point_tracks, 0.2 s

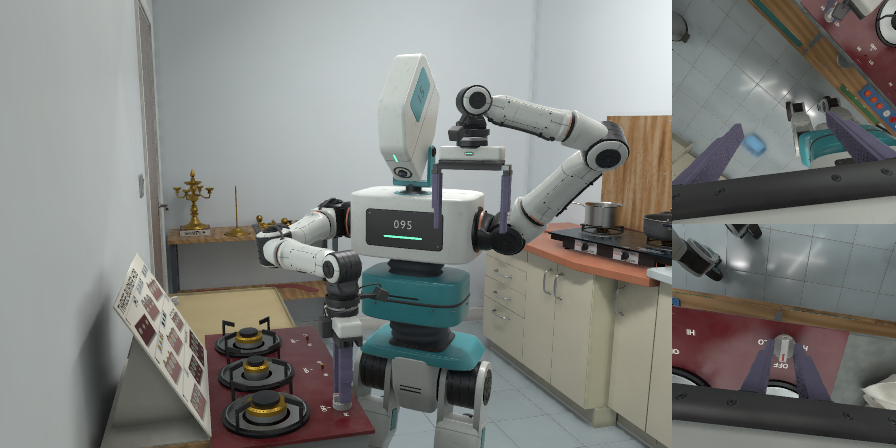R 13 337 1180, 0 99 17, 23 17 -96, 30. L 285 2 1249, 1 99 17, -90 -7 44, 128. Base. Camera 638, -1 -98 -18
0: (341.5, 334.0, 1.160)
1: (338.7, 385.6, 1.204)
2: (344.8, 396.5, 1.156)
10: (470.4, 167.3, 1.229)
11: (435.0, 221.5, 1.282)
12: (504.3, 226.1, 1.217)
base: (0.000, 0.000, 0.000)

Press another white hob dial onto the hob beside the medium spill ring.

0: (340.7, 329.3, 1.158)
1: (338.0, 381.0, 1.202)
2: (344.1, 391.8, 1.155)
10: (470.3, 167.4, 1.229)
11: (434.9, 221.6, 1.282)
12: (504.3, 226.2, 1.217)
